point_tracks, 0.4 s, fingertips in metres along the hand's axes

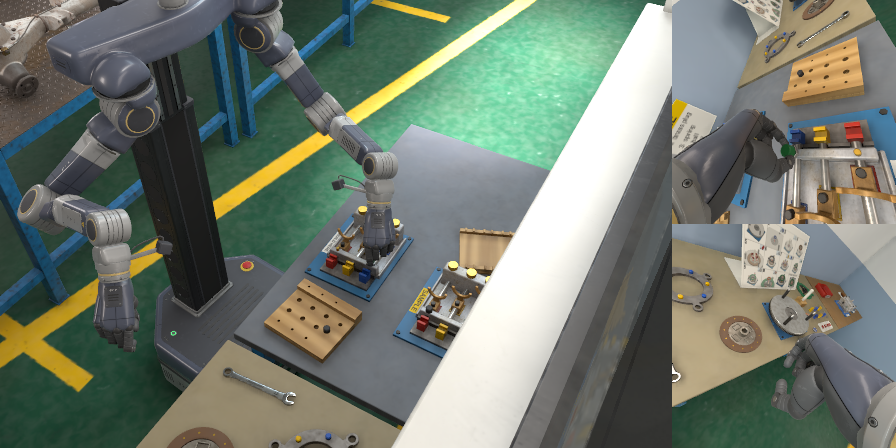R -407 231 1380, 2 70 71, 9 71 -70, 10, tips 18 29 106, 18 65 108, 6 43 74, -10 40 66, -21 39 59. L 89 85 1729, 2 70 71, 6 -71 70, 4, tips 15 -34 123, 17 -63 124, 6 -44 64, -10 -41 57, -22 -41 52. Base. Camera 1358, -2 -70 -71
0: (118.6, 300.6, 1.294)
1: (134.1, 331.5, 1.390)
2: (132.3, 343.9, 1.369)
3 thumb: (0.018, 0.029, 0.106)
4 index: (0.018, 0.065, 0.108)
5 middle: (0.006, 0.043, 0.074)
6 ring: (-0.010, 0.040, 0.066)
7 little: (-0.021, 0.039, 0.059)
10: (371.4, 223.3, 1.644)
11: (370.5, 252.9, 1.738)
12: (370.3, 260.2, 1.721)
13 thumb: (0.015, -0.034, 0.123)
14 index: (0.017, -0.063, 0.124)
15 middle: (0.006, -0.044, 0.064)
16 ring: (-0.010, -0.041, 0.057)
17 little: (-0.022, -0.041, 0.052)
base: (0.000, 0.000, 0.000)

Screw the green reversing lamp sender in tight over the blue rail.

0: (118.6, 300.8, 1.294)
1: (134.1, 331.7, 1.390)
2: (132.3, 344.1, 1.369)
5 middle: (0.006, 0.043, 0.073)
10: (371.6, 223.6, 1.644)
11: (373.3, 254.7, 1.734)
12: (367.6, 258.8, 1.725)
13 thumb: (0.019, -0.066, 0.108)
14 index: (0.021, -0.035, 0.111)
15 middle: (0.006, -0.045, 0.063)
16 ring: (-0.010, -0.042, 0.057)
17 little: (-0.022, -0.042, 0.051)
